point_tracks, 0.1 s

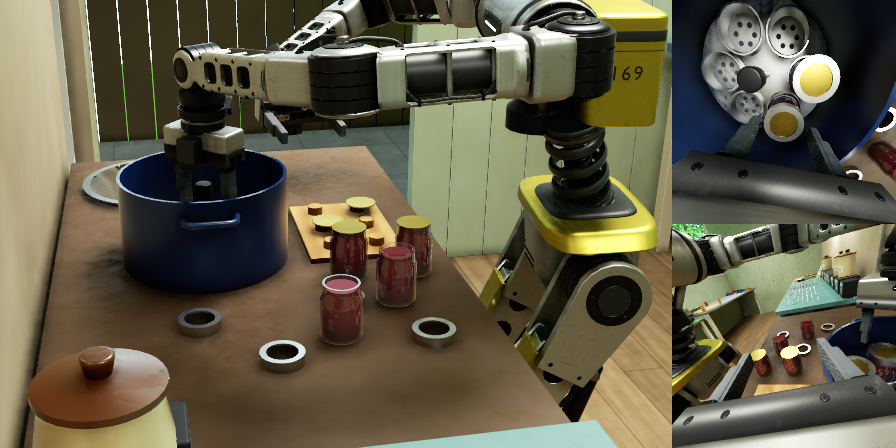R -38 -146 1526, 38 51 -77, -92 15 -36, 88. L -191 -28 1430, 0 93 38, 87 19 -45, 65. Base. Camera 637, 0 -92 -38
0: (285.0, 99.5, 1.619)
1: (342.2, 126.7, 1.546)
2: (278.7, 134.6, 1.507)
10: (202.2, 126.4, 1.384)
11: (229.8, 209.5, 1.410)
12: (183.2, 199.3, 1.449)
base: (0.000, 0.000, 0.000)

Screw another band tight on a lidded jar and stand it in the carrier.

10: (203.6, 97.1, 1.365)
11: (231.8, 181.9, 1.391)
12: (184.5, 172.4, 1.429)
